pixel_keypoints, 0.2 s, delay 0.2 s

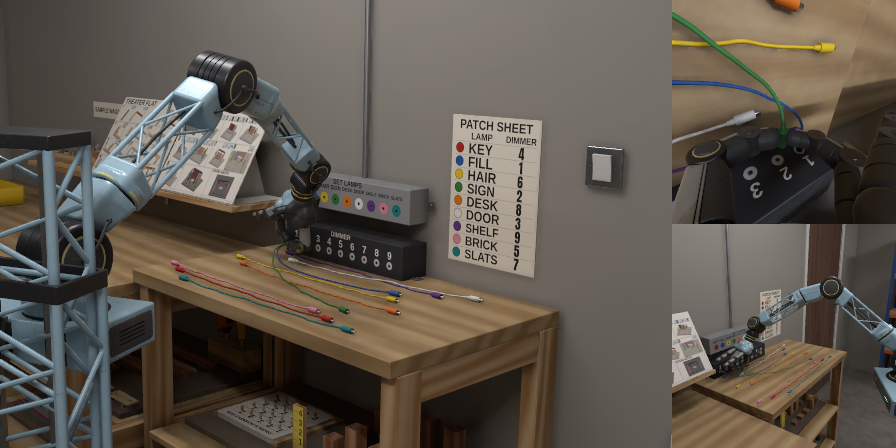R -131 54 2518, -23 73 64, -57 -64 52, 4, tips 0 -16 158, 30 123 159, 0 11 160, -30 126 156. Base. Camera 573, 1 -98 -19

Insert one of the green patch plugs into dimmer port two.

R463479502455530503452524501t500523484i500500500m500464470r500500500 B500500500
